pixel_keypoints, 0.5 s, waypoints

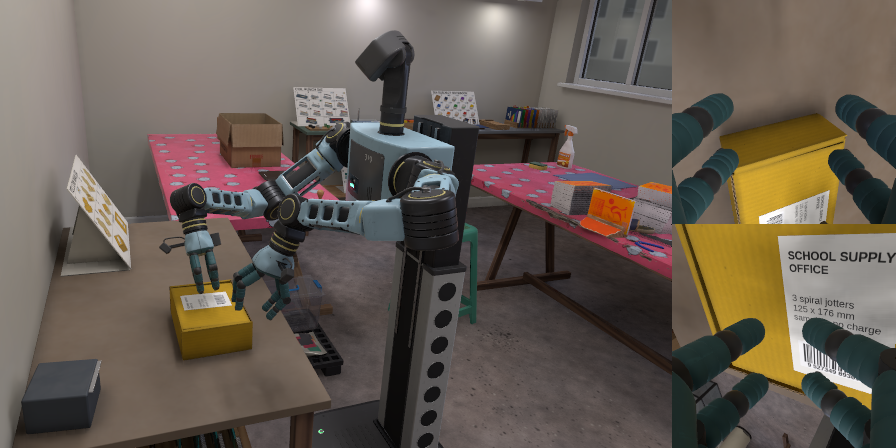R -312 151 1318, 24 97 -10, -28 17 95, 20, tips 19 -18 131, 19 18 131, -19 19 131, -19 -18 131. L -174 171 1142, -45 88 16, -82 -33 -47, 56, tips 19 36 131, 19 -36 131, -19 -36 131, -19 36 131. Base. Camera 729, 6 -94 -34

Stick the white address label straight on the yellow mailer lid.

R374536516385606519385606514t500500499i500500500m500500500r500500500 L442546500389607489444631511t500529500i500470500m500470500r500530500 B500500500
